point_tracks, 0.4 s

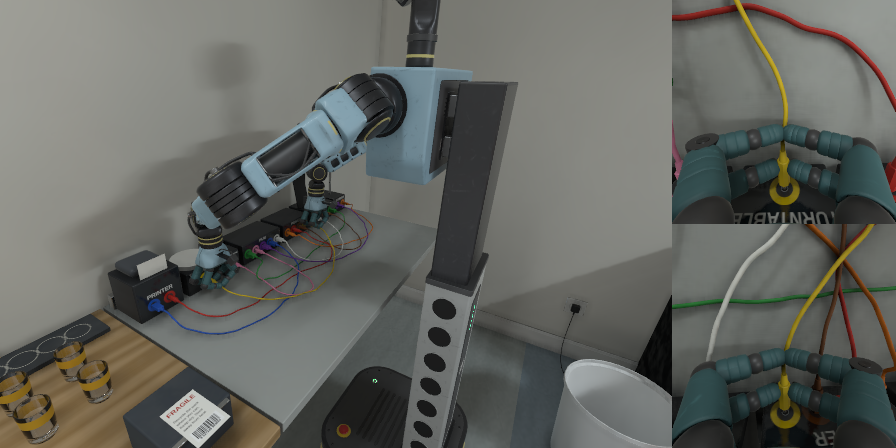R -80 21 1317, -4 95 31, -52 25 -82, 0, tips 19 -6 109, 19 7 109, -19 11 108, -19 -11 108. L -326 175 952, -2 92 39, -55 32 -77, 0, tips 19 5 109, 19 -7 109, -19 -11 107, -19 11 107. Base. Camera 566, 2 -92 -40
0: (314.9, 198.0, 1.279)
1: (315.6, 228.0, 1.325)
2: (312.6, 229.3, 1.308)
3: (0.019, -0.006, 0.109)
4: (0.019, 0.007, 0.109)
5: (-0.019, 0.011, 0.108)
6: (-0.019, -0.011, 0.108)
10: (211.0, 247.9, 0.904)
11: (213.4, 288.5, 0.944)
12: (219.3, 285.1, 0.959)
13: (0.019, 0.005, 0.109)
14: (0.019, -0.007, 0.109)
15: (-0.019, -0.011, 0.107)
16: (-0.019, 0.011, 0.107)
base: (0.000, 0.000, 0.000)

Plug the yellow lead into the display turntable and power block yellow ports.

0: (313.7, 197.6, 1.280)
1: (314.4, 227.6, 1.326)
2: (311.4, 229.0, 1.310)
3: (0.019, 0.001, 0.104)
4: (0.019, -0.003, 0.102)
5: (-0.019, 0.004, 0.103)
6: (-0.019, -0.003, 0.103)
10: (209.4, 247.4, 0.907)
11: (211.9, 287.8, 0.946)
12: (217.9, 284.5, 0.962)
13: (0.019, -0.001, 0.104)
14: (0.019, 0.003, 0.101)
15: (-0.019, -0.004, 0.103)
16: (-0.019, 0.004, 0.103)
